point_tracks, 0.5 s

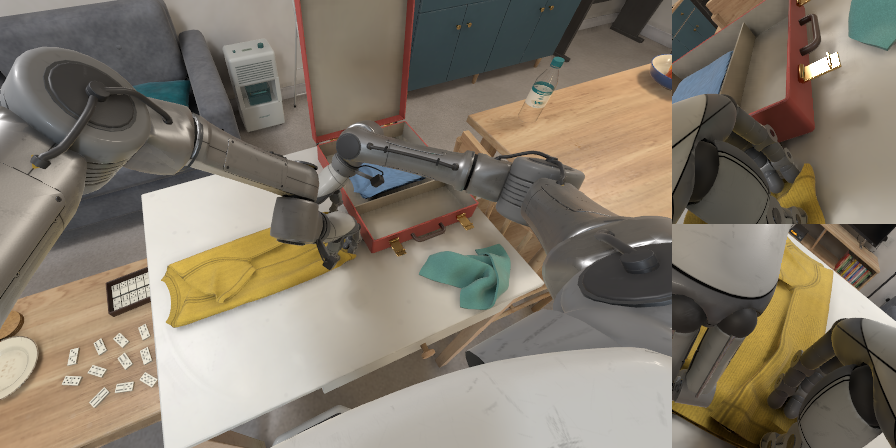R -33 -16 837, 0 59 80, -93 30 -22, 20, tips 15 32 134, 25 68 136, 7 68 135, -11 69 131. L 16 66 776, 0 59 80, -72 56 -41, 21, tips 16 -33 135, 25 -69 136, 7 -70 135, -11 -70 131. Base. Head -24 53. Camera 683, 0 -59 -80
0: (320.3, 184.5, 0.740)
1: (329.3, 214.4, 0.841)
2: (314.7, 219.1, 0.832)
3: (0.015, 0.032, 0.134)
4: (0.025, 0.068, 0.136)
5: (0.007, 0.068, 0.135)
6: (-0.011, 0.069, 0.131)
10: (342.6, 220.6, 0.680)
11: (335.6, 256.1, 0.768)
12: (347.7, 245.9, 0.785)
13: (0.016, -0.033, 0.135)
14: (0.025, -0.069, 0.136)
15: (0.007, -0.070, 0.135)
16: (-0.011, -0.070, 0.131)
base: (0.000, 0.000, 0.000)
head: (-0.425, 0.930)

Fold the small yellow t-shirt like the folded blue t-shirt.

0: (316.7, 186.7, 0.741)
1: (323.3, 217.3, 0.840)
2: (314.3, 220.2, 0.834)
3: (0.017, 0.038, 0.134)
4: (0.025, 0.058, 0.135)
5: (0.007, 0.059, 0.135)
6: (-0.011, 0.060, 0.131)
10: (340.1, 223.3, 0.679)
11: (336.5, 255.9, 0.771)
12: (342.4, 250.9, 0.780)
13: (0.017, -0.042, 0.134)
14: (0.025, -0.058, 0.135)
15: (0.007, -0.060, 0.135)
16: (-0.011, -0.060, 0.131)
